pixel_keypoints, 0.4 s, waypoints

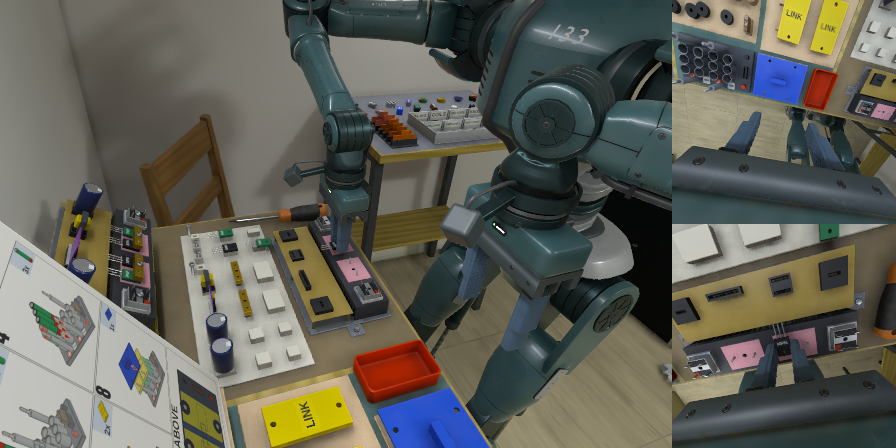R 6 29 812, -6 83 56, -35 -54 76, 19. L 157 88 456, -6 83 56, -35 -54 76, 62. Base. Camera 534, 6 -83 -56

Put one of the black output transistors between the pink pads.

R507442505506536508499520502 L688480500630589500680673500 B500500500
